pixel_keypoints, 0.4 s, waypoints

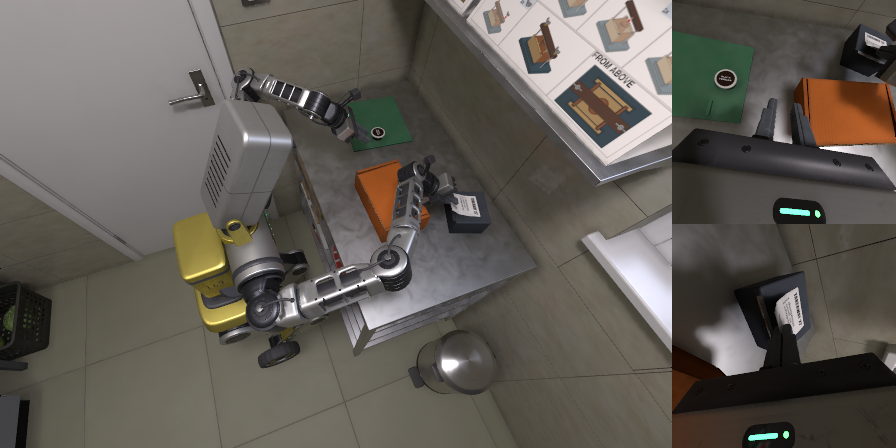R 366 -71 975, 77 30 57, 64 -36 -67, 0. L 94 -284 1008, 70 23 68, 17 87 -46, 20. Base. Camera 933, 0 -47 -88

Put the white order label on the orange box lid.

R596422432618447435621444441 L502342500 B500500500
